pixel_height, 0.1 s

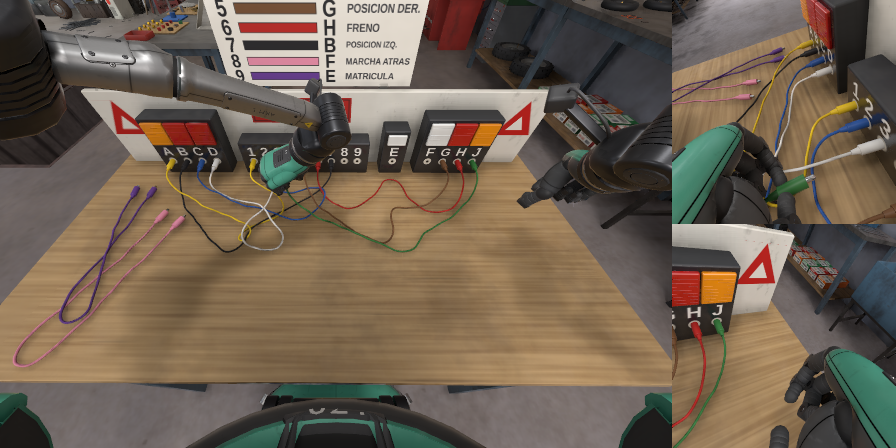R 349 313 308, -16 97 20, 77 0 64, 13, tips 17 27 106, 17 67 108, 6 43 74, -10 40 66, -21 39 60. L -115 375 413, -1 94 34, 99 -3 13, 0, tips 19 -35 106, 19 -56 108, 6 -45 63, -10 -43 56, -22 -41 51. Base. Head 0 46. Camera 451, 0 79 61, 100 0 0

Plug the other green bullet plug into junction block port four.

R526195137t500500500i500500500m500500500r500500500l501500499 L288176059500515500499t503479487i505519487m500500500r500500500l500500500 B500500500
